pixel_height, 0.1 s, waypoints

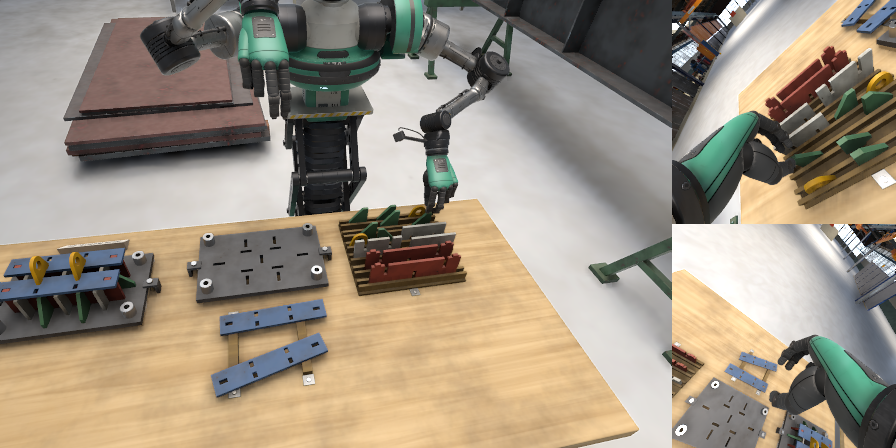R -88 323 648, -1 100 0, 20 0 -98, 41, tips 14 19 125, 24 75 125, 6 75 125, -10 40 66, -21 39 59. L 287 699 836, 1 100 -4, -15 4 99, 16, tips 15 -31 124, 24 -62 125, 6 -62 125, -10 -40 66, -21 -39 59. Base. Camera 794, 3 68 73, 100 -4 0

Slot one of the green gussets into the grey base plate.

R276102472500499500501t500500500i500500500m500501500r500501500l500500500 L427208081500500500499t500501500m500500500r501500499l500500500 B500500500
